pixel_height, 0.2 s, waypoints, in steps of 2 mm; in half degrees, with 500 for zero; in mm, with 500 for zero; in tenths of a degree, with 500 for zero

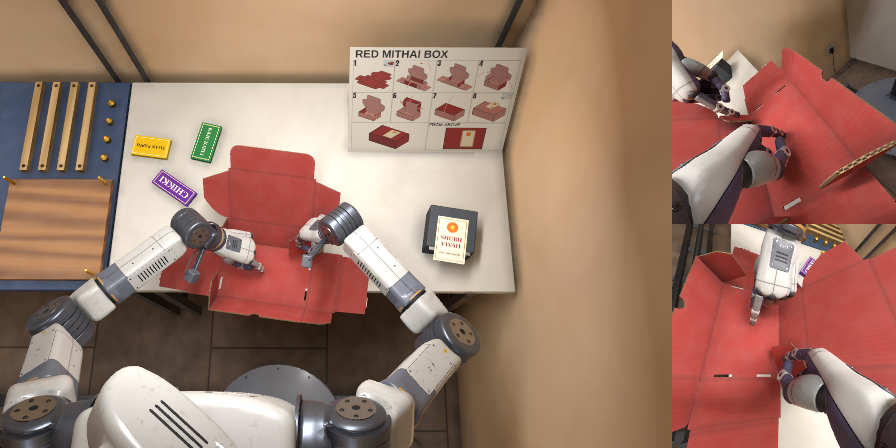R -33 1315 330, 21 93 -29, -75 35 57, 0, tips 33 78 95, 29 109 122, 5 40 64, -10 37 58, -22 38 54. L -245 1366 322, -16 99 2, -98 -16 13, 0, tips 32 -78 95, 29 -108 123, 6 -41 64, -10 -38 59, -22 -38 55. Base. Camera 2188, 0 96 29, 100 0 0

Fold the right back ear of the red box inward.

R317246429505498497500t500500500i500503498m500500500r500500500l500500500 L238262405501499504500t500500500i498495497m500500500r500500500l500501500 B500500500
